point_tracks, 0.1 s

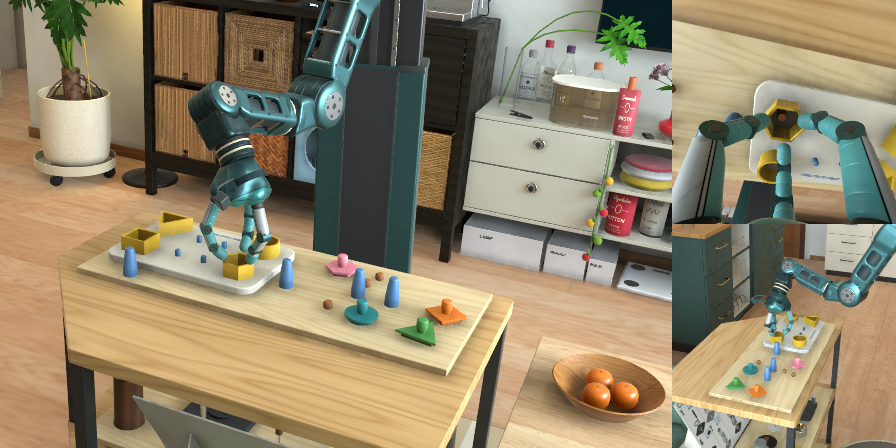R -162 44 1398, -7 92 37, -73 -30 61, 40, tips 0 -28 152, 24 14 152, -25 14 153. Base. Camera 647, 7 -92 -38
0: (240.0, 181.5, 1.353)
1: (250.3, 254.9, 1.380)
2: (226.5, 243.5, 1.417)
3: (0.000, -0.028, 0.152)
4: (0.024, 0.014, 0.152)
5: (-0.025, 0.014, 0.153)
base: (0.000, 0.000, 0.000)

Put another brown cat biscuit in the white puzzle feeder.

0: (241.8, 175.2, 1.351)
1: (249.5, 248.6, 1.378)
2: (228.8, 238.8, 1.410)
3: (0.000, -0.024, 0.152)
4: (0.021, 0.012, 0.152)
5: (-0.021, 0.011, 0.153)
